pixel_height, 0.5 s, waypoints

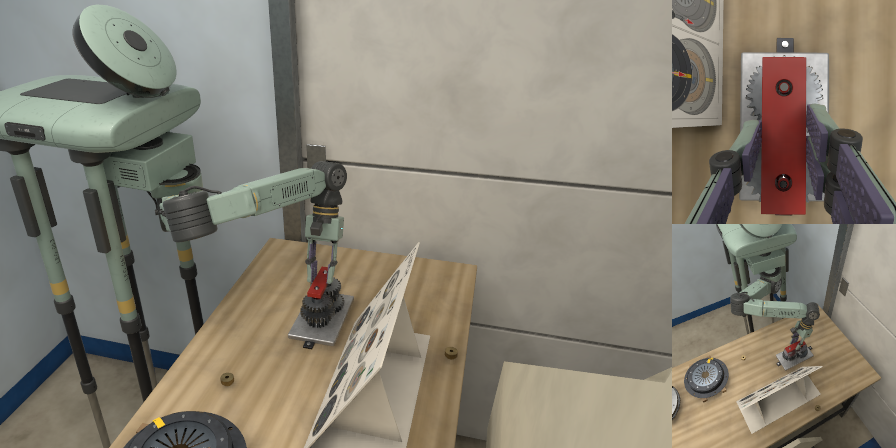R -50 791 1186, -9 94 -34, -96 1 27, 33. Base. Camera 925, -1 48 88, 100 2 0

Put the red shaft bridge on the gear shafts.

R320278122500500500488 B500500500
